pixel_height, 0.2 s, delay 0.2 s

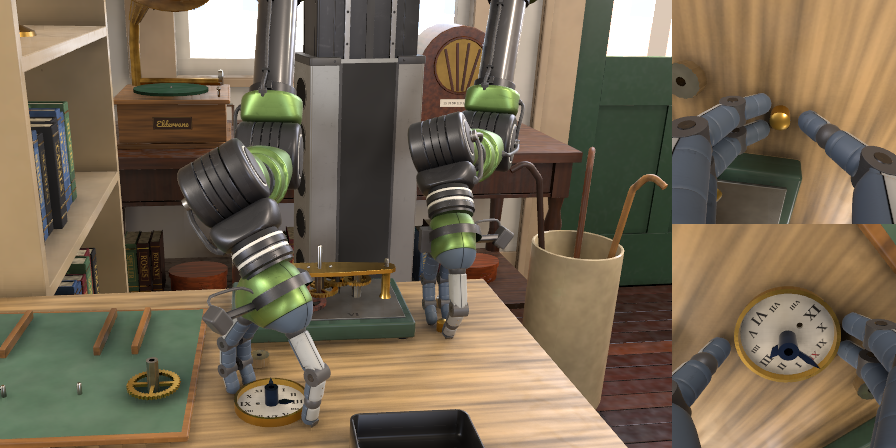R -59 424 676, -1 100 1, -78 -1 62, 86, tips 0 -52 146, 12 53 147, -12 50 147. L 154 423 862, -1 100 3, 17 3 -99, 21, tips 0 20 145, 12 -19 147, -12 -18 147. Base. Camera 441, 1 32 95, 100 -2 0

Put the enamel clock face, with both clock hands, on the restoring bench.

R272369044501500500504t500497499i500501499m500504499 L444301044501500500537t500523500i500485500m500484500 B500500500
